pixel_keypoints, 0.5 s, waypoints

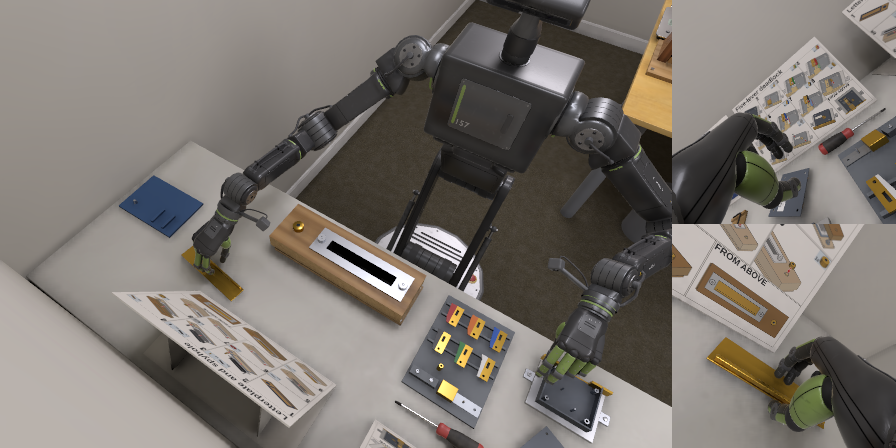R -315 104 1102, -14 65 75, -65 51 -56, 27, tips 15 25 124, 24 68 125, 6 67 125, -10 40 66, -21 39 59. L 423 288 844, -31 82 48, 51 -28 81, 32, tips 15 -23 125, 24 -71 125, 6 -71 125, -10 -40 66, -22 -39 60. Base. Camera 1007, 3 -56 -83

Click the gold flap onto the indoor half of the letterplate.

R377520511385557505376566515t501514497i498492498m500493498r500500498l500500498 L743649500709700503707724497t500501500i500500500m500500500r500500500l500500500 B500500500
